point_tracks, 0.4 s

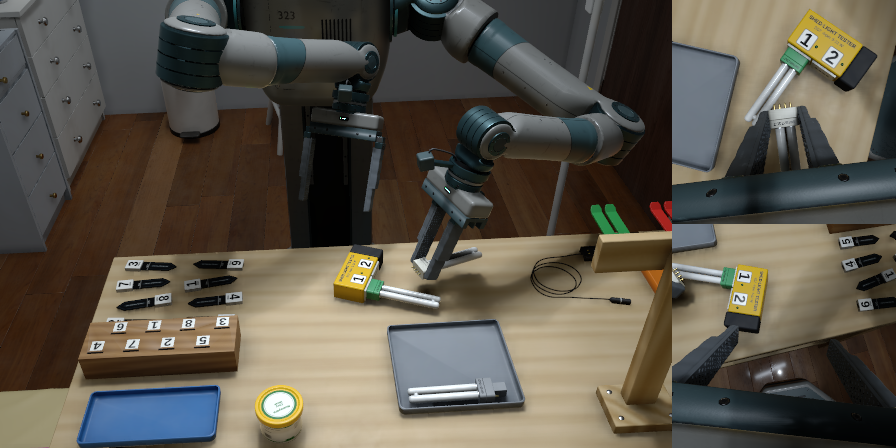R -1 -46 1272, -15 98 13, -95 -18 27, 118. L 158 72 1184, -30 84 45, -42 -55 73, 36. Camera 837, -3 -80 -60
0: (344.0, 135.3, 1.256)
1: (369.6, 204.7, 1.254)
2: (300.8, 192.5, 1.290)
10: (450.6, 206.1, 1.129)
11: (416.5, 254.6, 1.204)
12: (432.8, 273.4, 1.163)

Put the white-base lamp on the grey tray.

10: (453.6, 240.2, 1.047)
11: (417.8, 290.8, 1.120)
12: (432.7, 310.2, 1.083)
